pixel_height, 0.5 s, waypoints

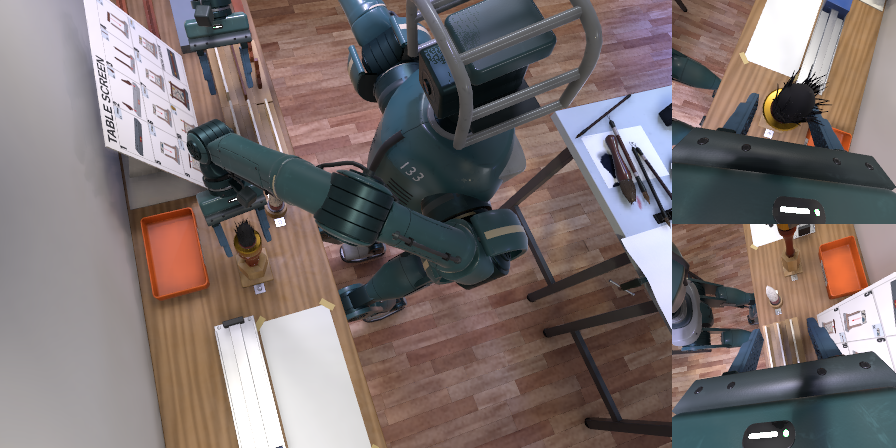R -133 712 570, 19 79 -58, -96 2 -30, 61. L -88 807 279, 26 79 -55, -90 0 -43, 68. Base. Camera 986, 9 92 37, 99 -10 0

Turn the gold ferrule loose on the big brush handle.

R230083274 L246241180499623501500 B501500500
